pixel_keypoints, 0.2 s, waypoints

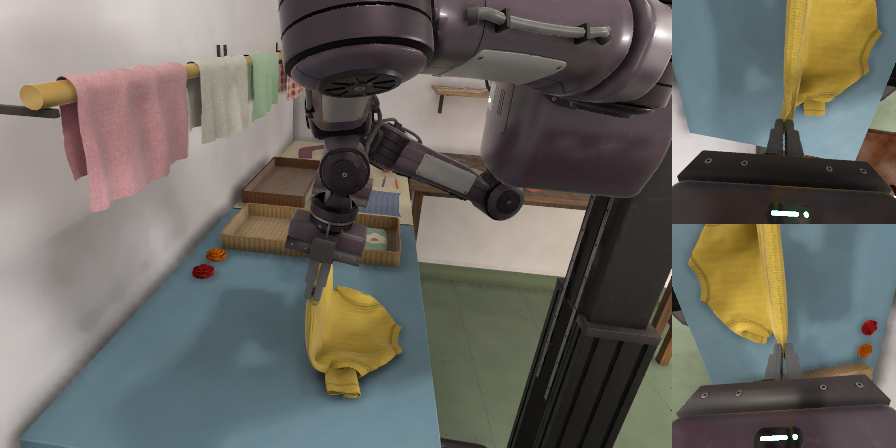R -8 11 889, -22 88 41, -97 -25 1, 4. L -35 104 674, -22 88 41, 97 25 -1, 3. Base. Camera 547, 6 -91 -40

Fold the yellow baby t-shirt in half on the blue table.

R507428501501511501487505501 L492499502481601502470598502 B500500500
